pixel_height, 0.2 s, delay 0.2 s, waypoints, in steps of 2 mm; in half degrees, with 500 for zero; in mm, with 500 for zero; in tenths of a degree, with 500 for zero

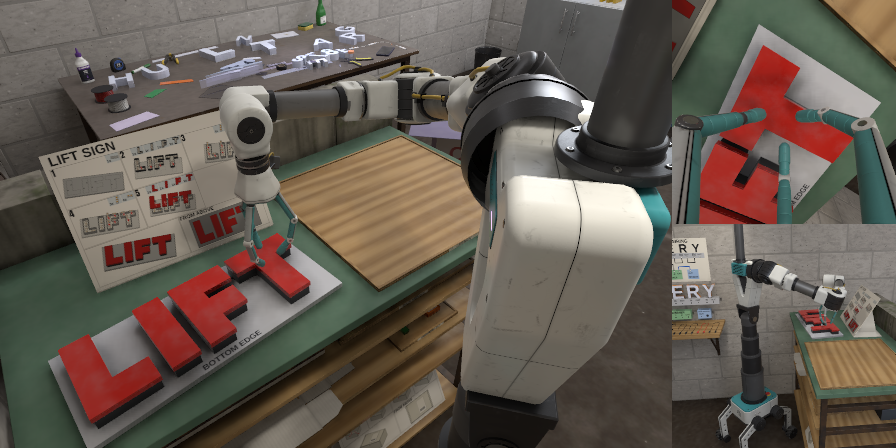R -162 612 715, 0 100 0, 67 0 -74, 44, tips 0 -32 199, 21 11 199, -26 15 200. Base. Camera 1549, -2 60 80, 100 3 0

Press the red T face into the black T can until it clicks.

R265231497500499500527t500488501i517511500m487507500 B500500500
